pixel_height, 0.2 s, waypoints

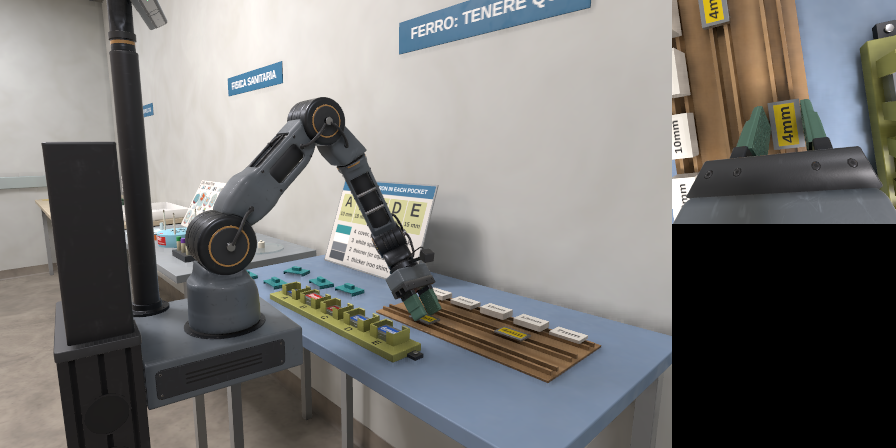R 199 365 946, 39 77 -51, -79 0 -61, 39. Base. Camera 395, 0 17 99, 100 2 0

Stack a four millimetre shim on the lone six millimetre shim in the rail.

R424304043500500500489
